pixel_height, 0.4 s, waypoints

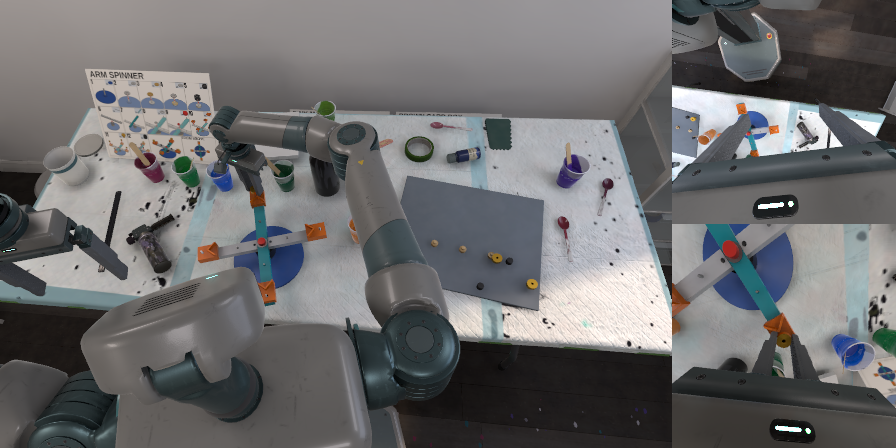R -307 969 710, 1 100 0, -88 0 47, 25. L -473 614 277, 0 100 0, -98 0 -18, 128. Base. Camera 1098, -6 86 51, 100 7 0

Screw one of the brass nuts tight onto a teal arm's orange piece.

R253187130500512500475 L079278484500500500500 B500500500
